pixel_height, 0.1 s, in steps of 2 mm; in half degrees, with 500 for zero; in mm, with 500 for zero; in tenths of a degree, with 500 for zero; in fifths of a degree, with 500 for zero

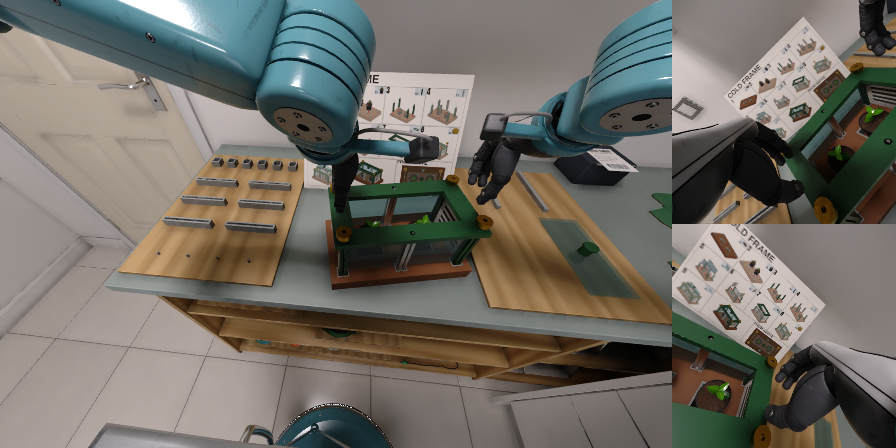R 245 244 296, 0 100 1, 27 -1 96, 33, tips 15 23 124, 24 71 125, 7 71 125. L 8 245 277, 1 100 0, -4 0 -100, 33, tips 15 -23 125, 24 -71 126, 6 -71 125. Base. Head 6 49. Camera 1256, 0 75 66, 100 0 0

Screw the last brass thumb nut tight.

R490200505500483500499t500500500m500500500 L343211503499481500500t500500500i499500500m500500500 B500500500 E500499
